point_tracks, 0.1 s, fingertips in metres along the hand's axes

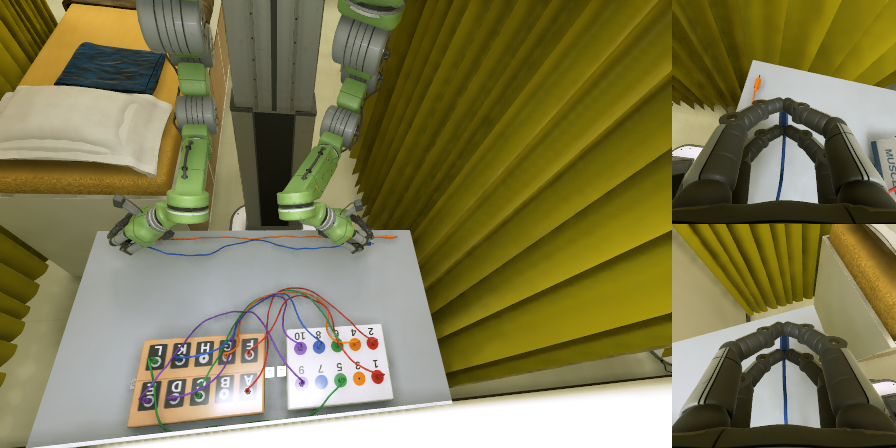R -523 34 772, -86 29 43, 7 -76 65, 0, tips 18 -5 146, 18 5 146, -18 8 147, -18 -7 147. L 78 40 869, 66 33 68, 22 77 -59, 0, tips 18 4 146, 18 -6 146, -18 -8 147, -18 8 147. Base. Camera 851, 16 -52 -84
0: (149.5, 222.7, 0.720)
1: (117.6, 240.2, 0.766)
2: (121.8, 233.7, 0.779)
3 thumb: (0.018, -0.005, 0.146)
4 index: (0.018, 0.005, 0.146)
5 middle: (-0.018, 0.008, 0.147)
6 ring: (-0.018, -0.007, 0.147)
10: (334.6, 223.1, 0.788)
11: (364.5, 240.6, 0.864)
12: (362.5, 234.7, 0.875)
13 thumb: (0.018, 0.004, 0.146)
14 index: (0.018, -0.006, 0.146)
15 middle: (-0.018, -0.008, 0.147)
16 ring: (-0.018, 0.008, 0.147)
base: (0.000, 0.000, 0.000)

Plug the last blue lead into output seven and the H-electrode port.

0: (145.0, 224.3, 0.682)
1: (119.7, 244.9, 0.740)
2: (125.7, 238.9, 0.754)
3 thumb: (0.018, 0.015, 0.134)
4 index: (0.018, -0.025, 0.127)
5 middle: (-0.018, -0.023, 0.127)
6 ring: (-0.018, 0.024, 0.127)
10: (339.3, 224.5, 0.743)
11: (365.2, 245.3, 0.826)
12: (361.9, 239.8, 0.839)
13 thumb: (0.018, -0.016, 0.134)
14 index: (0.018, 0.023, 0.128)
15 middle: (-0.018, 0.022, 0.128)
16 ring: (-0.018, -0.023, 0.128)
